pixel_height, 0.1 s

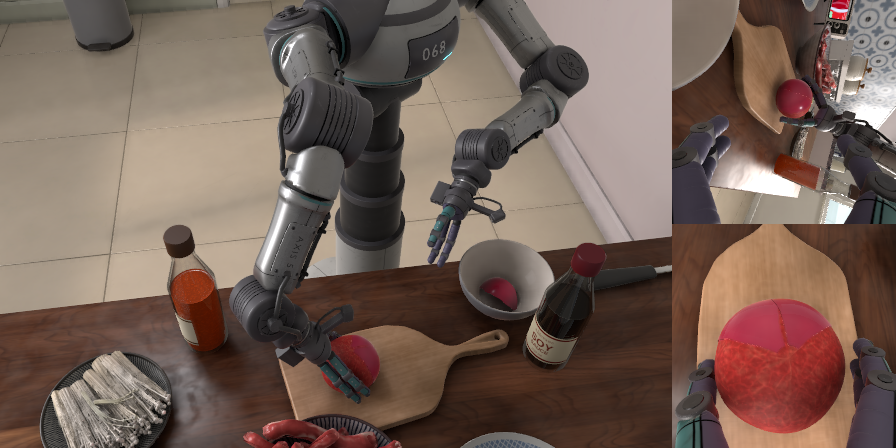R 12 731 417, 58 81 3, 29 -17 -94, 83, tips 0 -50 96, 8 49 97, -8 49 97. L 137 675 567, -45 41 -79, -22 -91 -35, 70, tips 0 41 96, 8 -41 97, -8 -40 97. Camera 783, 0 74 68, 100 1 0

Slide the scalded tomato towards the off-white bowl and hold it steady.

R347364052500500500492t500507500i500492501m500493500 L434249108t500500500i500500500m500500500
